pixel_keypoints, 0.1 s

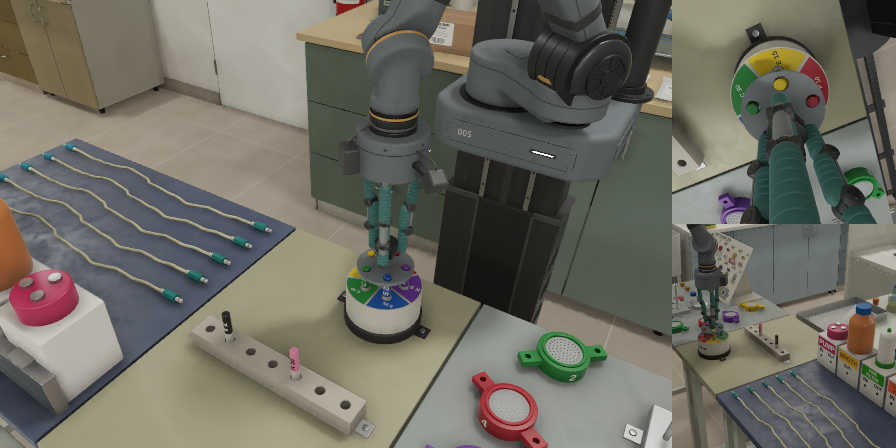R 77 34 822, 1 81 58, 25 -57 78, 34. Camera 657, -1 -81 -59

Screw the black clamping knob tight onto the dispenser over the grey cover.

R553430500545552493553512506
